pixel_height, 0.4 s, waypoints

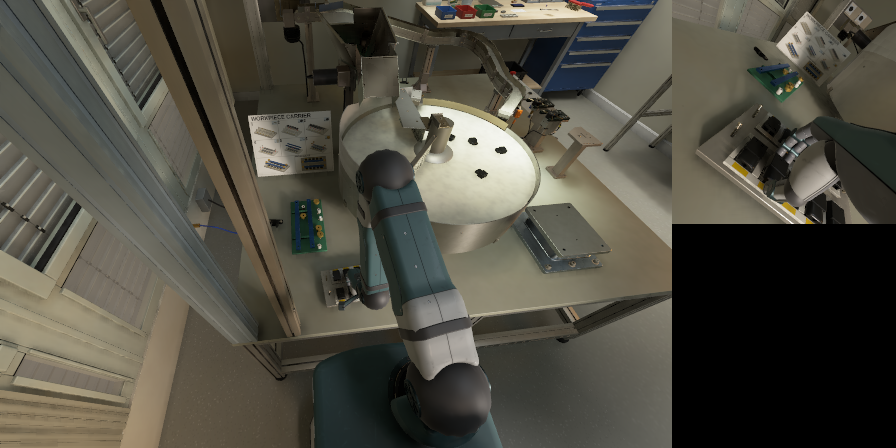R 58 884 405, -5 100 0, -18 -1 98, 34, tips 15 22 125, 24 72 125, 6 72 125. Base. Camera 919, 0 79 62, 100 0 0

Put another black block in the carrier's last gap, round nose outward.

R352287050500499500514t500493500i500507500m500507500 B500500500
